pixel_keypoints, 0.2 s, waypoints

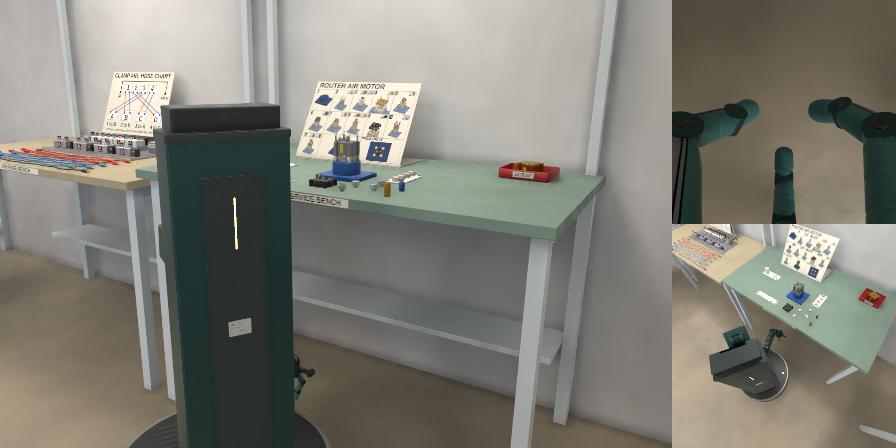R -163 583 1900, 0 96 27, -81 15 -56, 50, tips 0 -33 153, 29 16 152, -29 17 153. Base. Camera 1166, 0 -96 -26

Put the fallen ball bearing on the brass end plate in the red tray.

R450711500458755499442764502t500500500i500501500m500500500 B525500500
